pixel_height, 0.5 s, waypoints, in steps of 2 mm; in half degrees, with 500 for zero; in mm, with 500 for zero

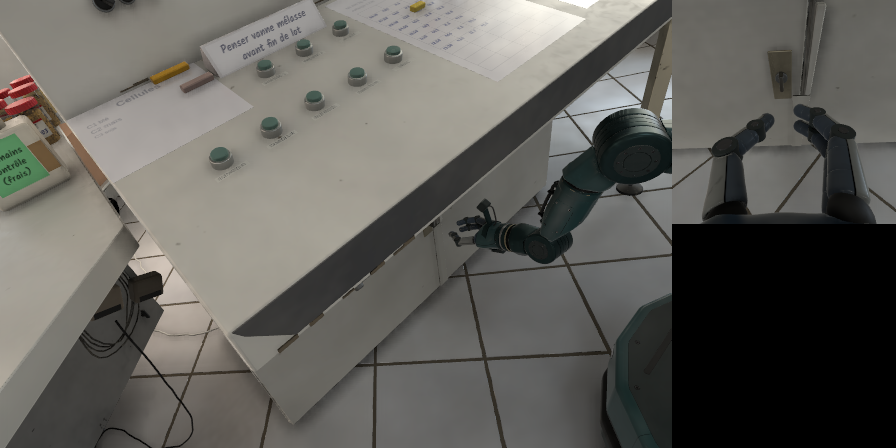R 134 678 727, -60 34 72, 77 0 64, 19, tips 0 -17 122, 10 16 123, -10 16 123. Camera 1025, -16 62 77, 97 25 0

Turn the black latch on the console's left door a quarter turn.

R448228170512500510501t500500500i500501500m500501500
